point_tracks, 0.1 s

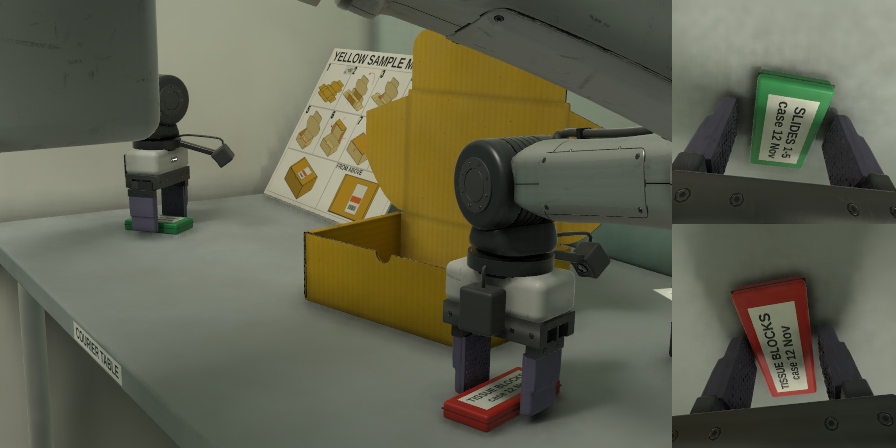R 141 135 821, -1 97 22, 73 16 -67, 54. L -259 -11 1443, 0 98 22, -35 21 -91, 74. Base. Camera 336, 0 -97 -23
0: (509.9, 245.1, 0.794)
1: (467.3, 372.4, 0.846)
2: (541.9, 396.1, 0.796)
10: (155.6, 134.7, 1.417)
11: (142.4, 222.4, 1.400)
12: (175.0, 209.5, 1.486)
base: (0.000, 0.000, 0.000)

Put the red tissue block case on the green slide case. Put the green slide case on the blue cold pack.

0: (510.0, 247.2, 0.795)
1: (484.6, 379.7, 0.835)
2: (523.4, 392.1, 0.809)
10: (155.4, 136.2, 1.416)
11: (148.6, 221.4, 1.417)
12: (169.1, 213.0, 1.470)
